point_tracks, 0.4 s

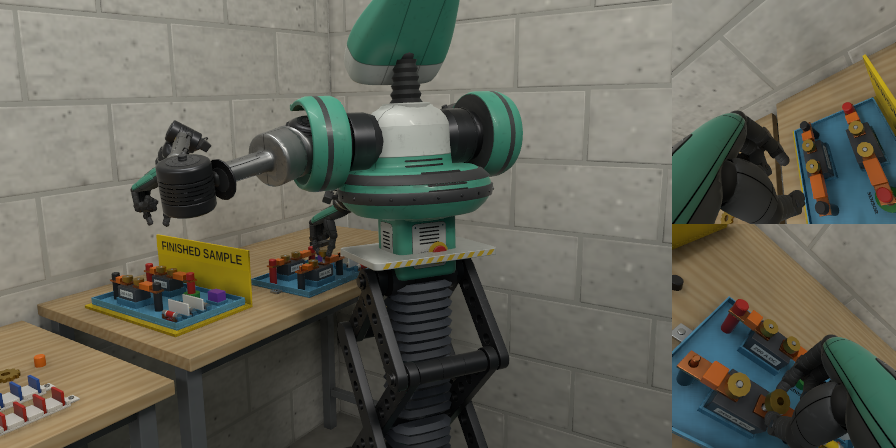R -35 72 1700, 0 98 22, -79 -13 60, 11, tips 15 27 124, 15 62 126, 7 45 63, -10 42 56, -22 42 51. L -419 -9 1477, 3 98 20, 92 5 -39, 17, tips 15 -24 124, 15 -69 125, 7 -44 74, -10 -40 66, -22 -39 59. Base. Camera 502, -3 -98 -20
0: (321.7, 206.2, 1.674)
1: (326.6, 250.7, 1.690)
2: (317.6, 248.9, 1.709)
3: (0.015, 0.027, 0.124)
4: (0.015, 0.062, 0.126)
5: (0.007, 0.045, 0.063)
6: (-0.010, 0.042, 0.056)
7: (-0.022, 0.042, 0.051)
10: (151.9, 168.1, 1.453)
11: (163.0, 219.5, 1.470)
12: (150.2, 218.7, 1.484)
13: (0.015, -0.024, 0.124)
14: (0.015, -0.069, 0.125)
15: (0.007, -0.044, 0.074)
16: (-0.010, -0.040, 0.066)
17: (-0.022, -0.039, 0.059)
base: (0.000, 0.000, 0.000)

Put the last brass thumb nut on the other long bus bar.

0: (321.8, 209.1, 1.676)
1: (325.0, 253.2, 1.696)
2: (319.3, 252.1, 1.708)
3: (0.016, 0.039, 0.121)
4: (0.017, 0.050, 0.122)
7: (-0.021, 0.041, 0.051)
14: (0.015, -0.069, 0.126)
15: (0.006, -0.044, 0.074)
17: (-0.021, -0.039, 0.059)
